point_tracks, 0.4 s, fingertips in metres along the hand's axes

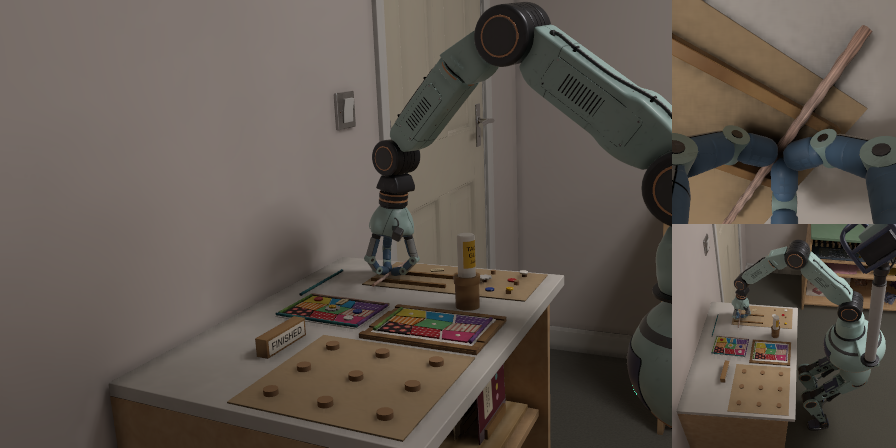R 111 105 1519, -4 96 28, -89 -16 43, 4, tips 0 -14 133, 7 5 133, -7 4 133. Base. Camera 1253, -7 -97 -22
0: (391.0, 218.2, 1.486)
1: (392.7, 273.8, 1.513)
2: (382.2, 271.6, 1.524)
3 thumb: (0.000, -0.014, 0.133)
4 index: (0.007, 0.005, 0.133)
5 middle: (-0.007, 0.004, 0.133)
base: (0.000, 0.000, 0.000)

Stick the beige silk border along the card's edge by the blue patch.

0: (390.6, 198.8, 1.455)
1: (391.5, 255.8, 1.484)
2: (383.1, 253.9, 1.494)
3 thumb: (0.000, -0.011, 0.131)
4 index: (0.005, 0.003, 0.131)
5 middle: (-0.004, 0.002, 0.131)
